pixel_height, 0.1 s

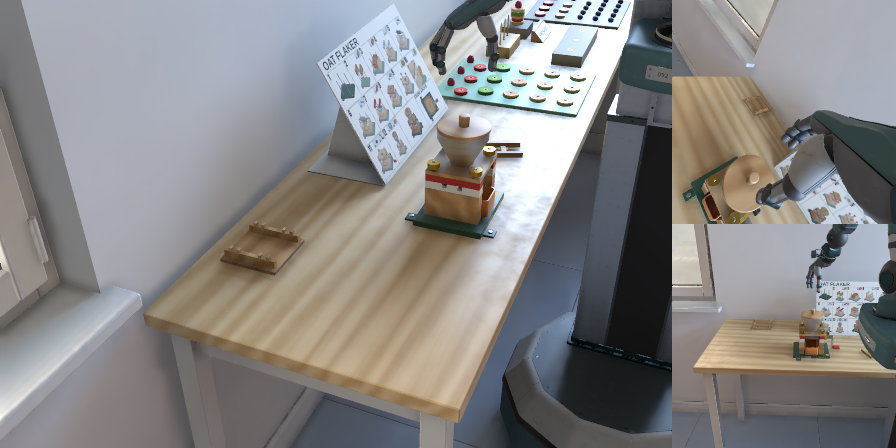R 215 534 1335, 2 100 -9, -100 3 7, 75, tips 15 2 125, 21 91 125, 4 91 125. Base. Camera 849, -3 54 84, 100 5 0

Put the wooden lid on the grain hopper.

done
